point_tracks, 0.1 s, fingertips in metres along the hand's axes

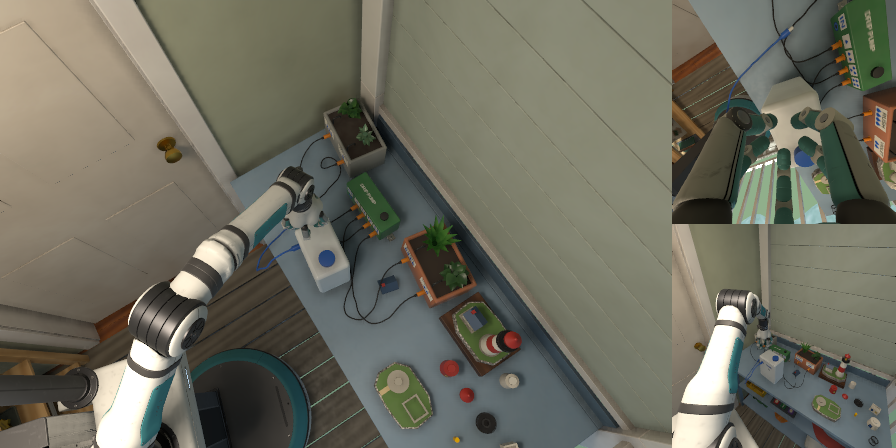R -82 -7 1253, 4 32 95, 67 70 -26, 38, tips 0 -27 147, 26 -8 146, 16 22 147, -16 22 146, -25 -8 147. Base. Camera 1474, -4 -32 -95
0: (300.6, 205.2, 1.139)
1: (298.6, 213.3, 1.261)
2: (312.1, 227.8, 1.246)
3 thumb: (0.000, -0.027, 0.147)
4 index: (0.026, -0.008, 0.146)
5 middle: (0.016, 0.022, 0.147)
6 ring: (-0.016, 0.022, 0.146)
7 little: (-0.025, -0.008, 0.147)
base: (0.000, 0.000, 0.000)

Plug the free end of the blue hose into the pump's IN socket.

0: (301.0, 205.2, 1.139)
1: (298.9, 213.4, 1.261)
2: (312.4, 227.9, 1.246)
5 middle: (0.016, 0.021, 0.147)
7 little: (-0.026, -0.009, 0.147)
base: (0.009, 0.052, -0.001)
